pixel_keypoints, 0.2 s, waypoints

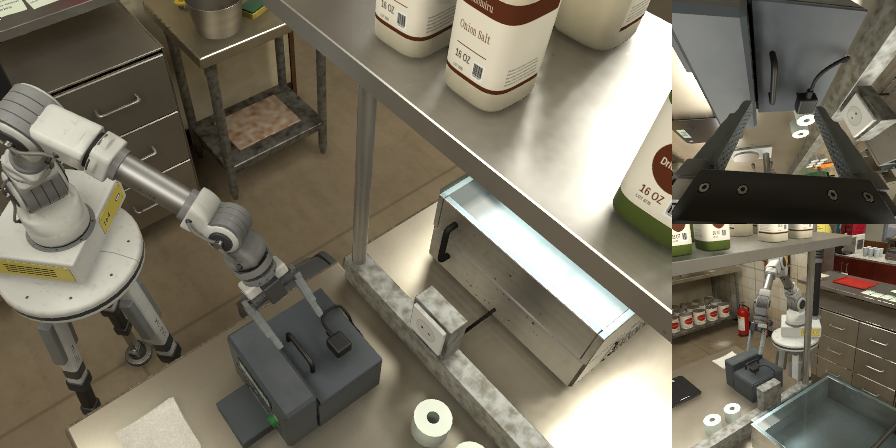R -70 183 1098, 41 73 55, 77 -60 23, 80. Camera 2051, 0 -62 -78

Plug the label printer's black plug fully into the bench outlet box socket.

R429585501447668504474637496
